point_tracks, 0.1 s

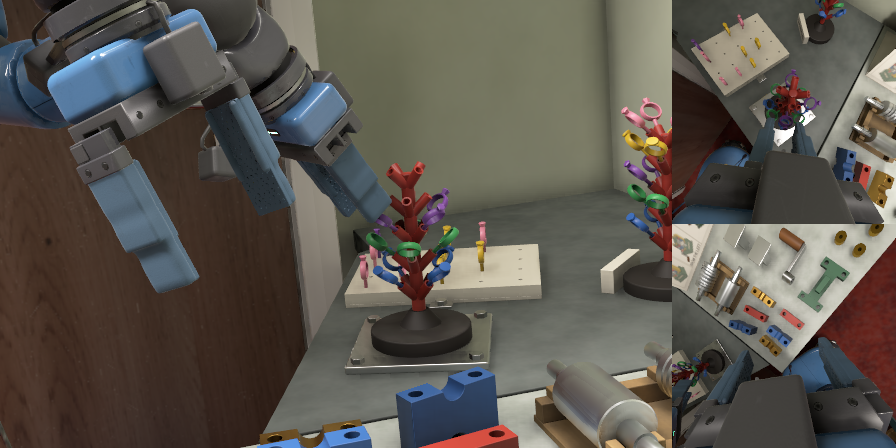R -68 2 599, 44 87 21, -49 43 -76, 94. L 22 -22 895, 55 68 49, 55 15 -82, 28. Base. Camera 350, -11 -97 -24
0: (124.1, 44.5, 0.574)
1: (272.5, 188.0, 0.643)
2: (162.7, 270.9, 0.556)
10: (283.2, 99.8, 0.837)
11: (375.3, 202.4, 0.876)
12: (344.8, 195.5, 0.915)
base: (0.000, 0.000, 0.000)

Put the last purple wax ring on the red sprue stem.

0: (123.8, 44.3, 0.574)
1: (272.3, 187.7, 0.643)
2: (162.5, 270.6, 0.556)
10: (273.7, 77.3, 0.853)
11: (356.5, 188.5, 0.886)
12: (331.2, 179.9, 0.927)
